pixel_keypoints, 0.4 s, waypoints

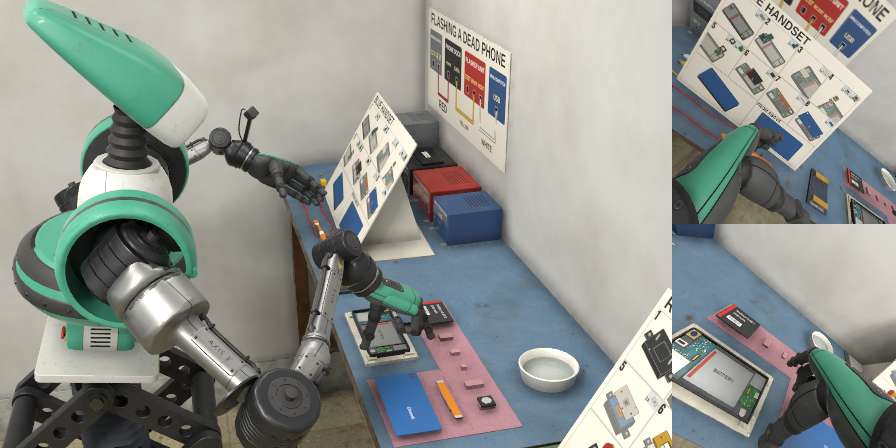R 108 200 1450, 4 91 42, 98 -12 16, 72, tips 15 -12 123, 15 106 123, 6 44 75, -10 40 66, -22 39 60. L -74 -68 1838, 54 67 -50, -70 3 -71, 96, tips 15 12 123, 21 -106 124, 4 -106 125, -13 -107 122, -28 -104 102. Base. Camera 842, -4 -91 -42

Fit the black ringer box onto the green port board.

R565582495541678496589668495t500507502i500495502m500500499r500500500l501501499 L438402500t500500500m500500500 B500500500
